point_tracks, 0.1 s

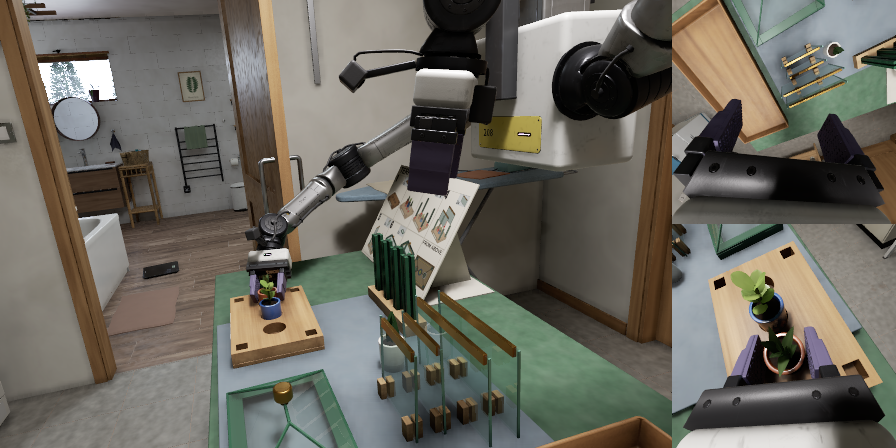R -152 154 929, 4 77 -64, -100 9 4, 48. L 109 -56 458, -7 95 30, 35 -26 90, 94. Camera 450, -9 -96 -26
0: (269.9, 248.8, 1.005)
1: (281.7, 291.2, 0.927)
2: (251.5, 293.6, 0.930)
10: (451.3, 54.7, 0.422)
11: (441.2, 164.9, 0.510)
12: (426.7, 180.9, 0.407)

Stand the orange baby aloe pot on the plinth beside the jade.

0: (270.1, 249.2, 1.005)
1: (282.9, 291.6, 0.927)
2: (250.5, 294.1, 0.930)
10: (451.3, 54.7, 0.422)
11: (441.2, 164.9, 0.510)
12: (426.8, 181.0, 0.407)
